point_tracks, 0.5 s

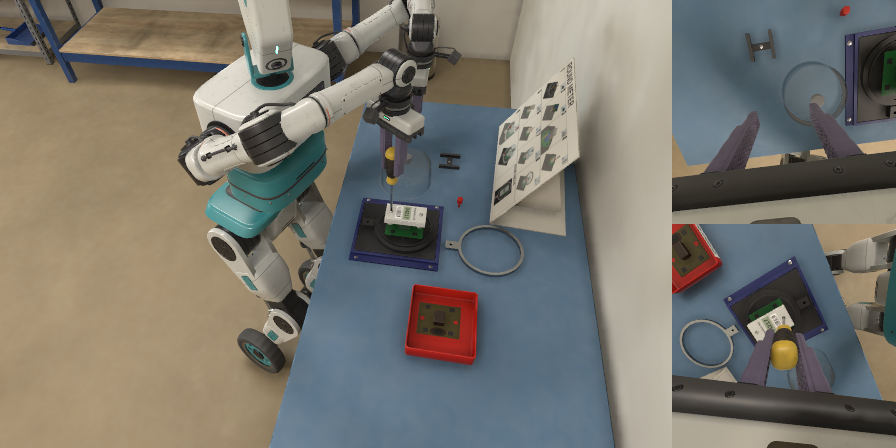R 132 -133 1213, 5 67 74, -66 -54 53, 29. L 217 -290 1419, 5 67 74, -20 74 -64, 73. Base. Camera 1057, -5 -66 -75
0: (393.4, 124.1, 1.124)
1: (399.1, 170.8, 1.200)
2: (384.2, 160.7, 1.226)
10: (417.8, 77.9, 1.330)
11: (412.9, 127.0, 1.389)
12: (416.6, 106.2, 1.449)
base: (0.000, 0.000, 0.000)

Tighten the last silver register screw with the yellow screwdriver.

0: (393.1, 124.7, 1.128)
1: (389.8, 168.8, 1.211)
2: (393.0, 163.4, 1.223)
10: (418.0, 77.9, 1.330)
11: (413.1, 127.0, 1.389)
12: (416.7, 106.3, 1.449)
